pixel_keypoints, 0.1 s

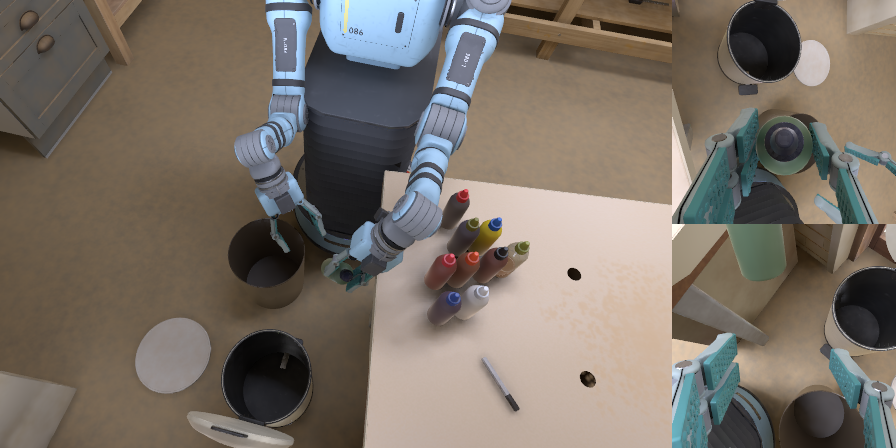R -77 27 879, 33 74 59, -86 49 -12, 76. L 13 100 780, -49 49 72, -85 -44 -28, 42. Camera 1498, 4 -48 -88

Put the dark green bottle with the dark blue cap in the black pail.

R451471514492516507457550501 L528531549483556547506573548
